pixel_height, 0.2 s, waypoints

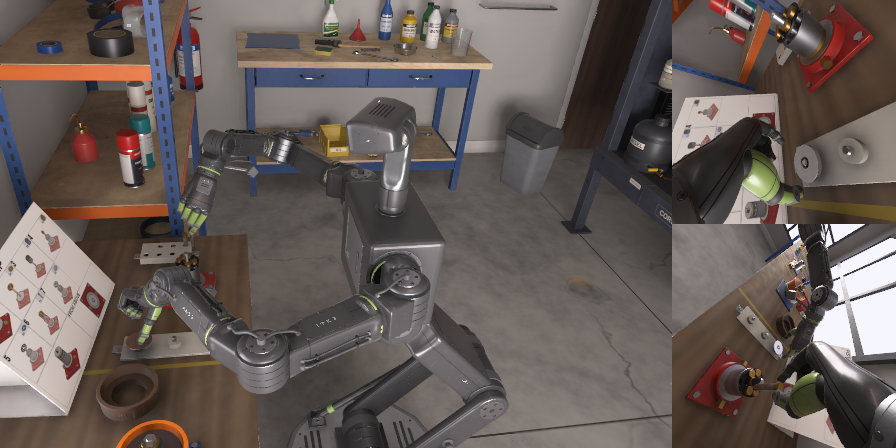R -317 795 1181, -41 91 -1, 7 2 -100, 4, tips 15 33 124, 17 58 125, 7 45 63, -10 42 56, -22 42 51. L -406 926 954, -38 90 -22, 49 0 -87, 47, tips 15 -5 125, 15 -89 126, 6 -44 75, -10 -40 66, -22 -39 60. Base. Camera 992, 3 54 84, 100 -6 0

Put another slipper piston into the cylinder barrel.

R192229196499499500496t502517494i502484494m500499500r500500500l500500500 L136326066500500500501t500500500i500500500m500500500r500500500l500500500
